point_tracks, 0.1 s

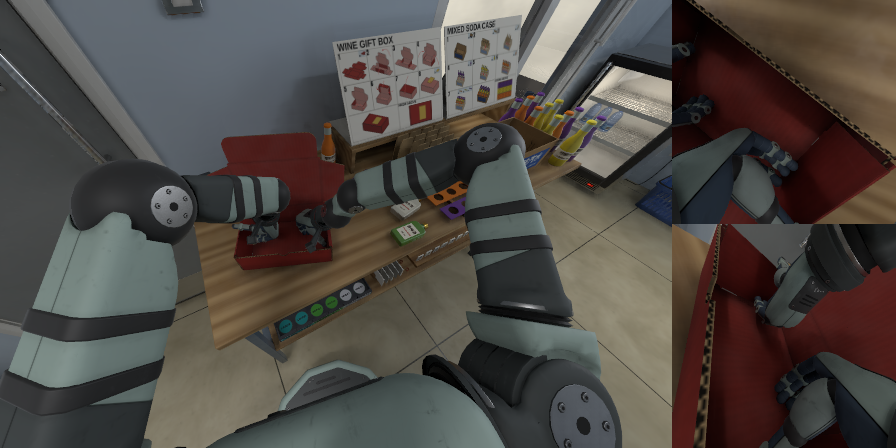R -86 32 676, -4 59 81, -74 -56 37, 59, tips 4 -23 97, 15 52 104, 4 45 105, -10 46 102. L -240 40 647, -83 32 46, -55 -30 -78, 59, tips -2 23 95, 18 -46 105, 4 -49 104, -11 -46 102. Base. Camera 1367, 0 -62 -79
0: (303.7, 208.0, 0.580)
1: (315.8, 241.3, 0.662)
2: (297.8, 226.3, 0.691)
3: (0.004, -0.023, 0.097)
4: (0.015, 0.052, 0.104)
5: (0.004, 0.045, 0.105)
6: (-0.010, 0.046, 0.102)
10: (281.7, 223.7, 0.591)
11: (239.9, 233.3, 0.616)
12: (262.8, 240.2, 0.677)
13: (-0.002, 0.023, 0.095)
14: (0.018, -0.046, 0.105)
15: (0.004, -0.049, 0.104)
16: (-0.011, -0.046, 0.102)
base: (0.000, 0.000, 0.000)

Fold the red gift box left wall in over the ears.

0: (305.8, 212.4, 0.591)
1: (318.9, 245.4, 0.670)
2: (300.9, 230.8, 0.703)
3: (0.004, -0.025, 0.096)
4: (0.014, 0.052, 0.105)
5: (0.004, 0.046, 0.106)
6: (-0.011, 0.047, 0.102)
10: (280.5, 223.8, 0.594)
11: (238.8, 233.6, 0.618)
12: (261.0, 240.5, 0.678)
13: (-0.002, 0.024, 0.094)
14: (0.017, -0.045, 0.105)
15: (0.003, -0.046, 0.105)
